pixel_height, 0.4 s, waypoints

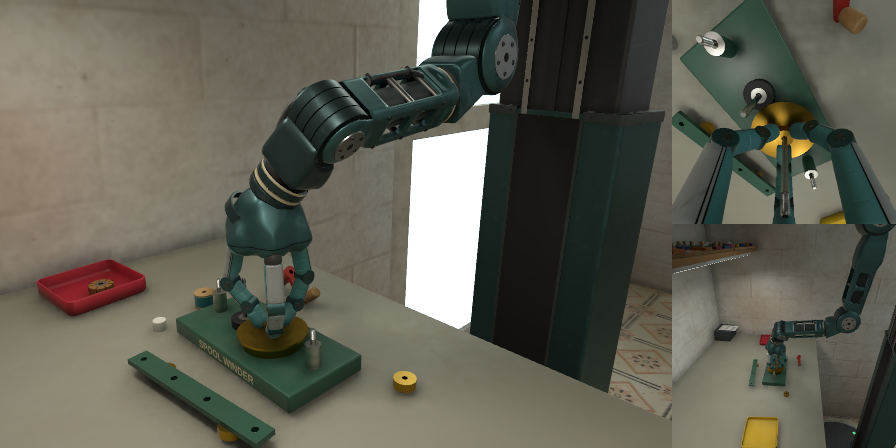R -75 287 524, 0 100 0, 96 0 -29, 15, tips 0 -15 150, 14 8 150, -14 8 150. Base. Camera 340, 0 31 95, 100 0 0

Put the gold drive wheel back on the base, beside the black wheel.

R273317055500500500505t500497500i502501500m498501500
